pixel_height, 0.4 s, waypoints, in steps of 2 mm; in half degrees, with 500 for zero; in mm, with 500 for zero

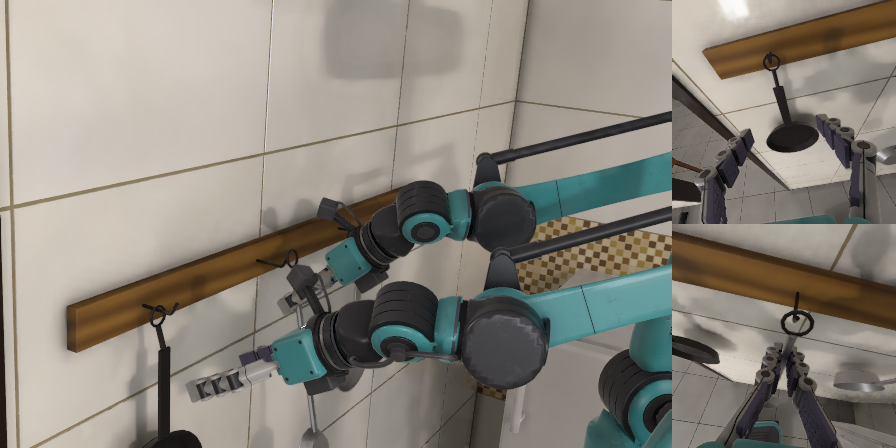R -29 436 1153, -64 67 37, 50 0 87, 7. L -98 443 910, -76 50 43, 50 1 87, 91. Camera 1949, 2 26 96, 100 -8 0

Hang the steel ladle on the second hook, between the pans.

R277306749502500503493 L224374753
